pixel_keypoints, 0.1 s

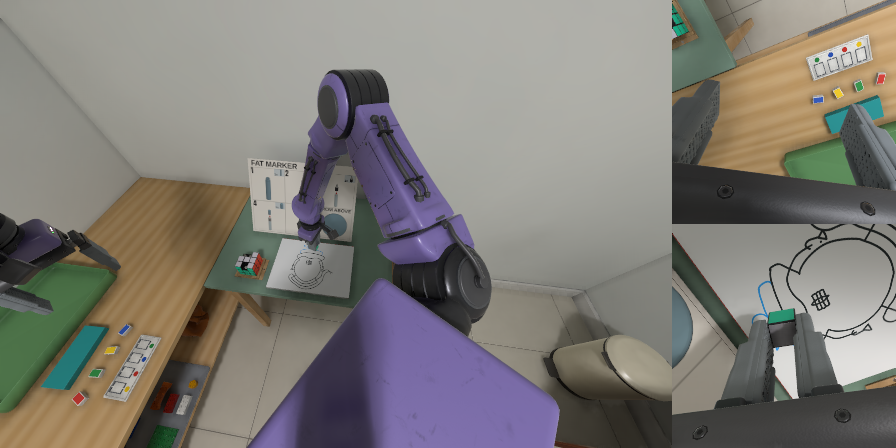R -79 72 806, 0 61 80, -43 72 -55, 20. L -456 104 397, 0 61 79, -64 61 -47, 94. Base. Head -50 52. Camera 1530, 0 -61 -79

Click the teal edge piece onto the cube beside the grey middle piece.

R449503470458532465453537481 L163532501 B500500500 E501500
